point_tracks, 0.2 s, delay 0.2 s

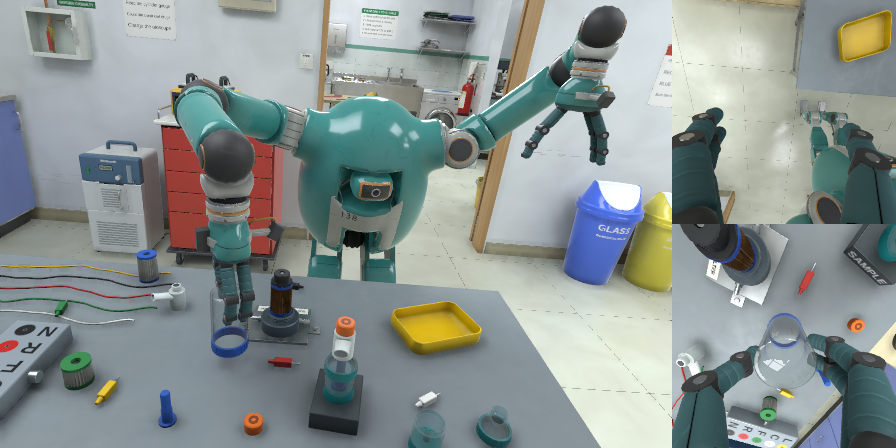R -167 123 651, -9 91 40, 48 39 -79, 48, tips 0 -32 145, 12 33 146, -12 32 146. L 464 -143 848, -8 92 39, -100 -7 -6, 126, tips 0 75 145, 12 -74 147, -12 -74 147. Base. Camera 500, 8 -92 -39
0: (227.4, 232.4, 0.603)
1: (222.5, 290.5, 0.677)
2: (234.6, 313.8, 0.624)
3: (0.000, -0.032, 0.145)
4: (0.012, 0.033, 0.146)
5: (-0.012, 0.032, 0.146)
10: (581.0, 91.9, 0.801)
11: (527.7, 150.3, 0.843)
12: (596.8, 155.8, 0.852)
13: (0.000, 0.075, 0.145)
14: (0.012, -0.074, 0.147)
15: (-0.012, -0.074, 0.147)
base: (0.000, 0.000, 0.000)

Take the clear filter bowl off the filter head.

0: (227.4, 254.3, 0.617)
1: (227.3, 310.7, 0.688)
2: (229.5, 331.1, 0.641)
3: (0.000, -0.020, 0.142)
4: (0.012, 0.023, 0.144)
5: (-0.012, 0.022, 0.144)
10: (581.0, 92.2, 0.801)
11: (527.7, 150.5, 0.844)
12: (596.7, 156.0, 0.852)
